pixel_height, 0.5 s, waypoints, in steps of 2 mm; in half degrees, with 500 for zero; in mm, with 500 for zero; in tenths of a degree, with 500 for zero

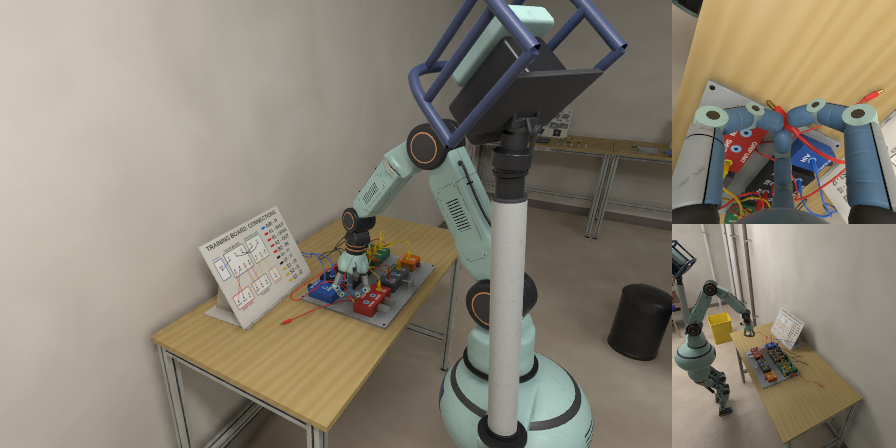R 38 709 1109, -10 99 -3, -88 -7 48, 7, tips 0 -9 130, 12 5 132, -12 5 132. Base. Camera 1661, 0 39 92, 100 0 0

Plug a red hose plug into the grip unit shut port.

R357284476503464526493t500500501i488499492m512499492 B500500500
